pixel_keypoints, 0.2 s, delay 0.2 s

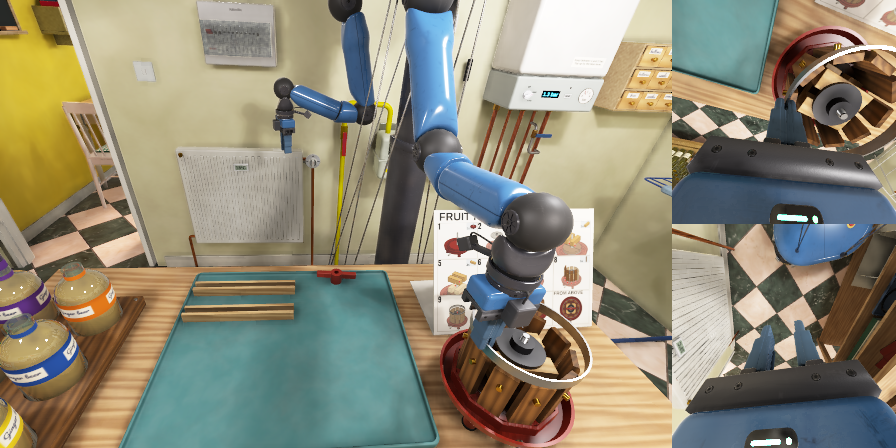R -199 -302 1257, -5 85 53, 41 50 -76, 30. L 241 186 514, -5 84 53, 98 -6 19, 3. Base. Camera 617, 5 -85 -53

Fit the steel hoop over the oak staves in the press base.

R449341500 L674586507651667502641669503 B500500500
